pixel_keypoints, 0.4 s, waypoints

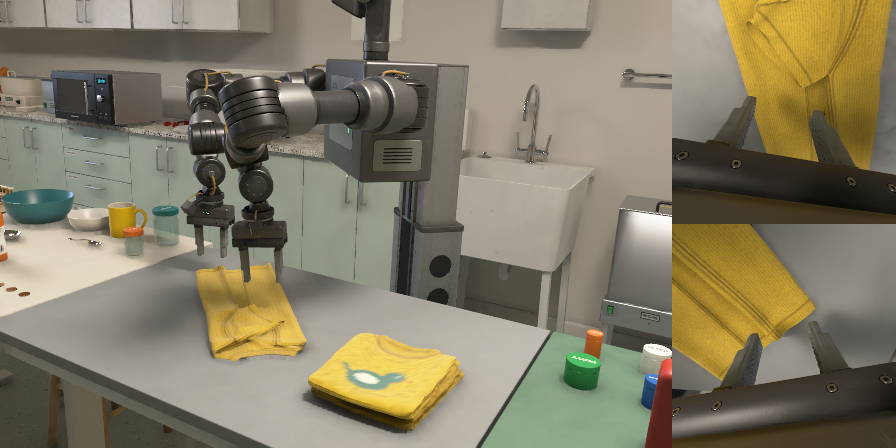R -315 70 1563, -2 96 27, -97 -8 22, 52. L -159 114 1345, 4 96 27, -99 0 16, 61. Base. Camera 1318, 3 -96 -27

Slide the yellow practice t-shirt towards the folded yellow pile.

R373470498383543491362534503 L424489535415562541443568529 B501500500
